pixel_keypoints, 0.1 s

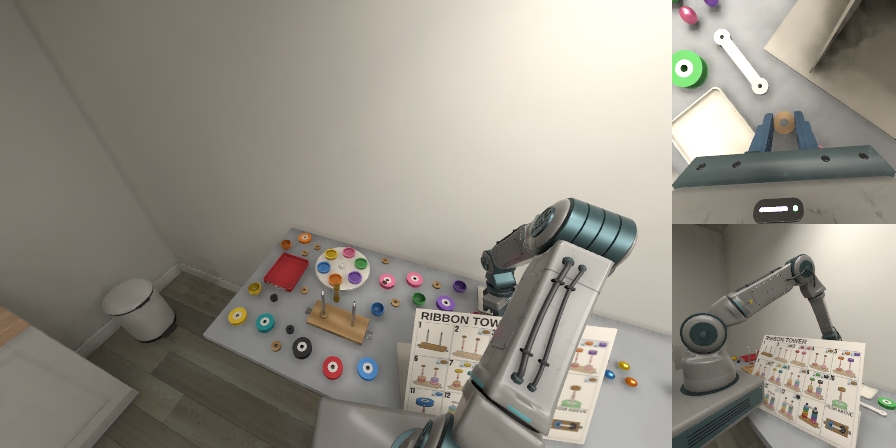R 518 312 773, 24 93 29, -84 35 -42, 27. Base. Camera 780, 0 -76 -65

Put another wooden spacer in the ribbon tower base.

R649589485653637476650642491 B500500500
